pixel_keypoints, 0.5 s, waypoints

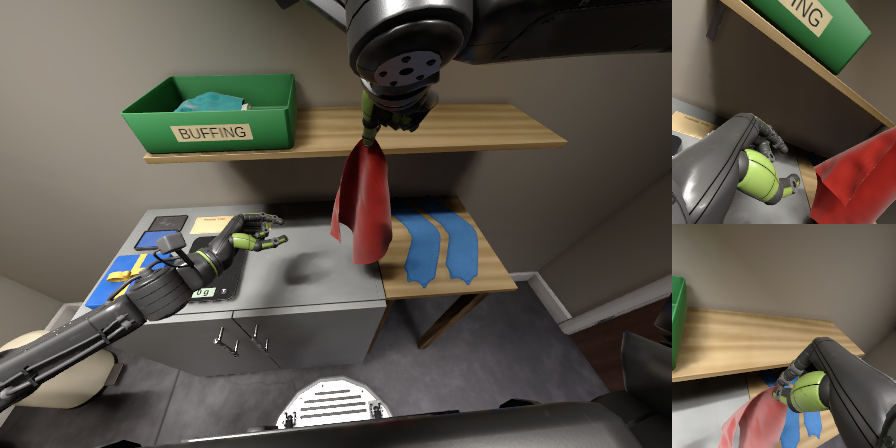R 55 -136 346, -14 37 92, 55 -74 39, 0, tips 15 40 125, 17 50 125, 6 45 63, -10 43 56, -22 42 51. L -122 14 484, 91 -3 42, 30 75 -59, 18, tips 15 -24 124, 15 -70 126, 6 -43 75, -10 -40 66, -21 -39 60. Base. Camera 1380, 0 -67 -74

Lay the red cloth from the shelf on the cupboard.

R554250526534372532548364516t502515495i502488495m500500501r500500500l501499500 L405533512465522518458501522t500500500i500500500m500500499r500500500l500500500 B500500500
